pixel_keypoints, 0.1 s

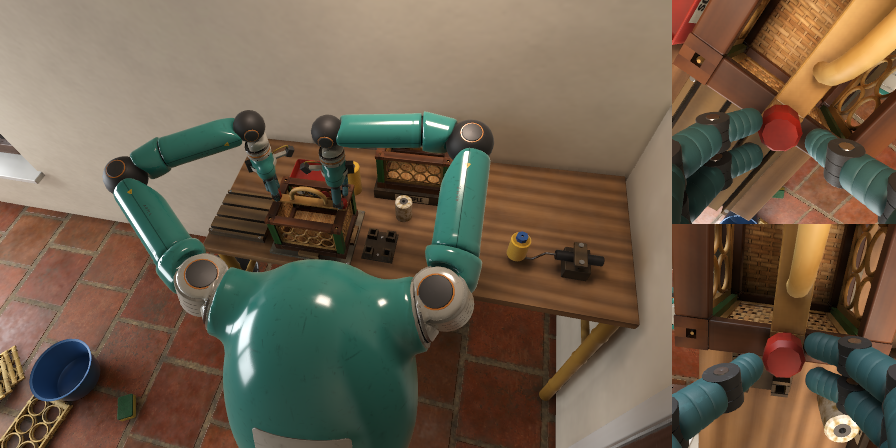R 11 -68 1181, 13 57 81, 6 -82 57, 24, tips 0 -21 145, 12 20 147, -12 20 146. L -166 -89 1228, 13 57 81, 33 74 -58, 25, tips 0 21 146, 12 -21 148, -12 -20 147. Base. Camera 1106, -13 -57 -81

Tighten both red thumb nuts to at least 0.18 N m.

R497413501508470499500450502t500500500i500500500m500500500 L427404500445455501432443500t500500500i500500499m500500500 B500500500
